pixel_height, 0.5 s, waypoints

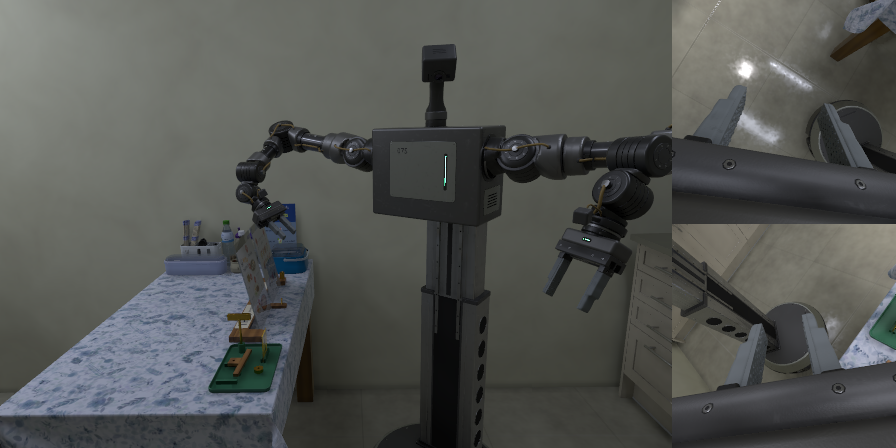R -175 358 1441, 67 58 -46, -67 21 -71, 35. L 413 324 755, -48 86 -15, -31 0 95, 70. Base. Camera 705, -1 23 97, 100 3 0

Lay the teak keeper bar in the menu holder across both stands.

R304252294472510484511 L566296381 B500500500
